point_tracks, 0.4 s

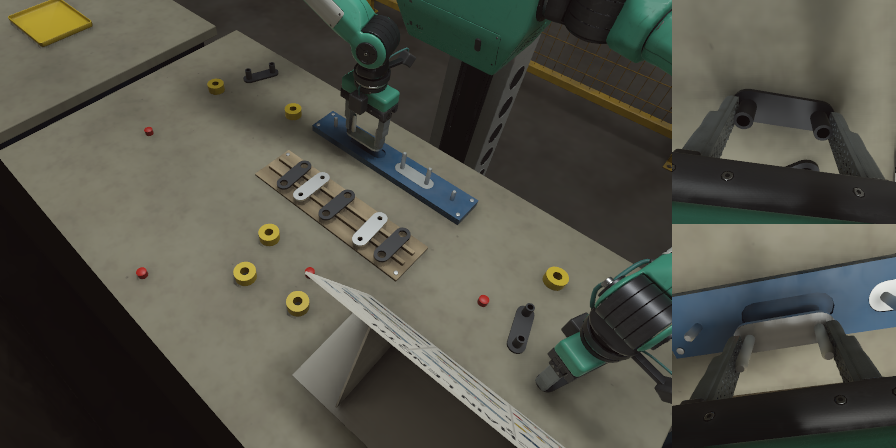R 62 -196 1001, -4 60 80, 74 55 -38, 72. L 362 231 740, -3 59 80, -92 31 -26, 78. Base. Camera 742, 2 -60 -80
0: (369.7, 83.0, 0.905)
1: (347.8, 120.1, 1.018)
2: (381.0, 141.0, 0.983)
10: (602.3, 339.6, 0.644)
11: (540.3, 382.2, 0.727)
12: (589.6, 358.0, 0.753)
base: (0.000, 0.000, 0.000)

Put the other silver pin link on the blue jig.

0: (373.1, 88.8, 0.921)
1: (353.5, 126.0, 1.032)
2: (382.4, 144.1, 1.001)
10: (602.1, 339.8, 0.644)
11: (542.9, 381.0, 0.729)
12: (586.7, 359.5, 0.752)
